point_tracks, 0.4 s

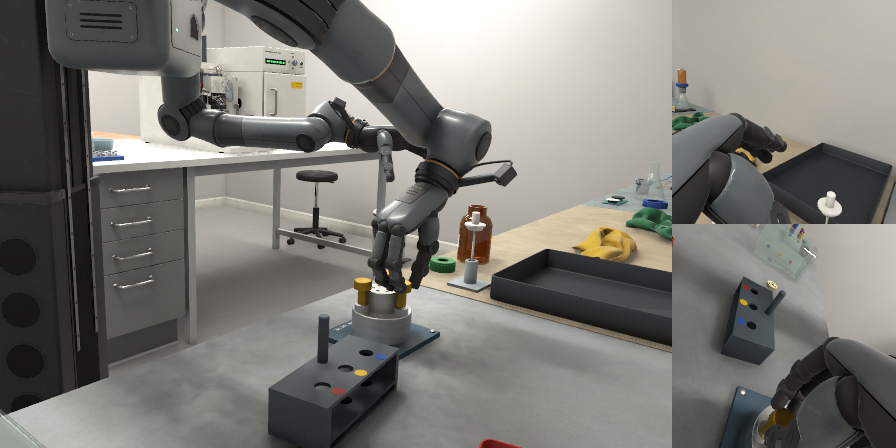R 97 78 792, -4 98 21, -83 9 -55, 16, tips 17 31 123, 25 62 124, 6 65 125, -14 43 56. L 158 -115 1131, 43 77 -47, -90 35 -25, 96, tips 17 13 122, 29 -106 123, 6 -107 125, -18 -107 121. Base. Camera 337, 4 -98 -21
0: (410.3, 194.0, 0.766)
1: (414.5, 277.6, 0.802)
2: (394.9, 281.2, 0.782)
3: (0.017, 0.031, 0.123)
4: (0.025, 0.062, 0.124)
5: (0.006, 0.065, 0.125)
6: (-0.014, 0.043, 0.056)
10: (386.4, 123.5, 1.187)
11: (389.2, 174.9, 1.116)
12: (440.0, 155.8, 1.145)
13: (0.017, 0.013, 0.122)
14: (0.029, -0.106, 0.123)
15: (0.006, -0.107, 0.125)
16: (-0.018, -0.107, 0.121)
base: (0.000, 0.000, 0.000)

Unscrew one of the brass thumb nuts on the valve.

0: (409.8, 193.5, 0.770)
1: (408.1, 276.9, 0.803)
2: (400.6, 280.2, 0.787)
3: (0.017, 0.048, 0.118)
4: (0.025, 0.057, 0.122)
5: (0.006, 0.054, 0.121)
6: (-0.013, 0.042, 0.057)
10: (386.3, 123.4, 1.187)
11: (389.0, 174.7, 1.116)
12: (439.9, 155.7, 1.145)
